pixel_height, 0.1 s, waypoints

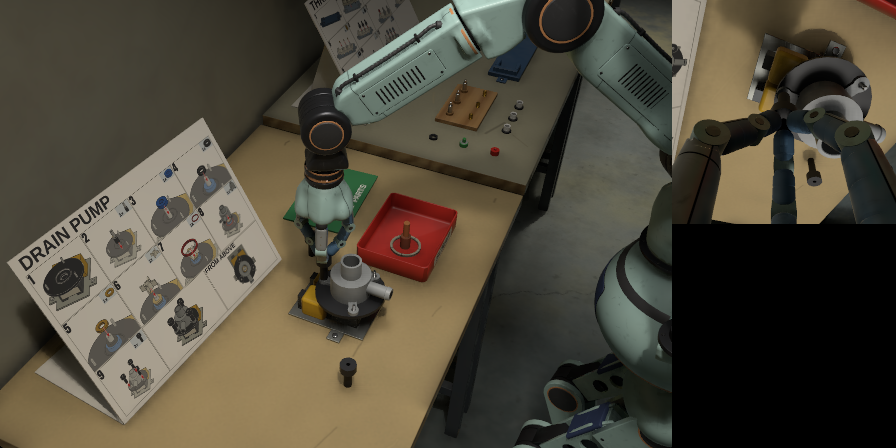R -15 847 916, -1 100 0, 82 1 -57, 7, tips 0 -11 146, 10 6 146, -10 6 146. Base. Camera 976, 0 65 76, 100 -1 0

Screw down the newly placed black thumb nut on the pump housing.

R323254117500587499501t500500500i501500500m500501500 B500500500
